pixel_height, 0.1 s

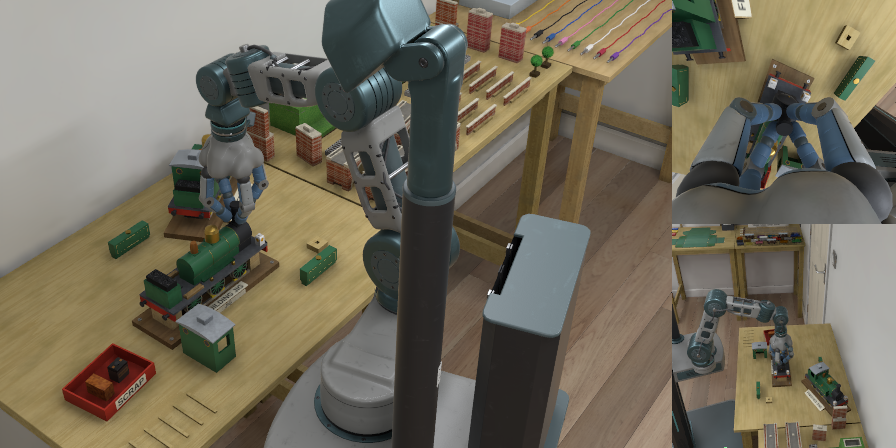R -188 979 1336, 0 100 0, 50 0 -87, 17, tips 0 -18 158, 18 0 158, 0 18 158, -18 0 158. Base. Camera 1121, 0 60 80, 100 1 0

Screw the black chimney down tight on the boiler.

R235209142500512500483t500505500i496500500m500497500r504500500 B500500500
